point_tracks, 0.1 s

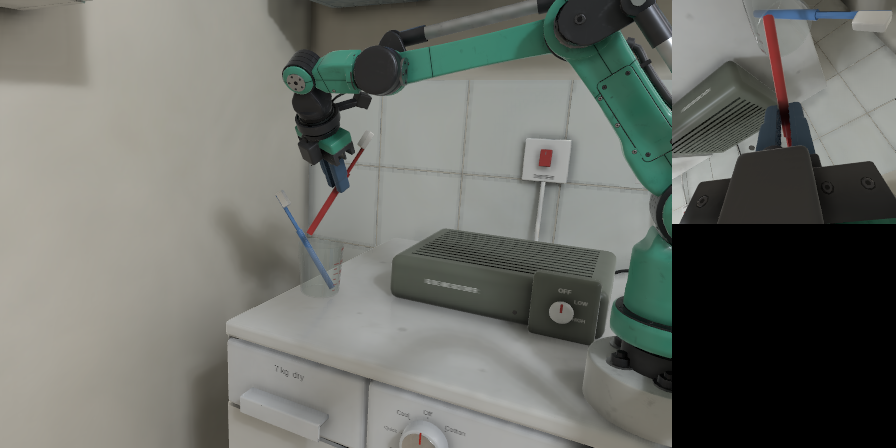R 2 -63 748, 23 66 71, -65 -44 62, 9. Camera 287, 3 -98 -22
0: (315.0, 111.4, 0.663)
1: (343.1, 183.3, 0.739)
2: (330.0, 175.4, 0.757)

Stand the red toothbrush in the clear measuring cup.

0: (300.0, 112.6, 0.675)
1: (336.7, 173.7, 0.759)
2: (326.9, 169.6, 0.771)
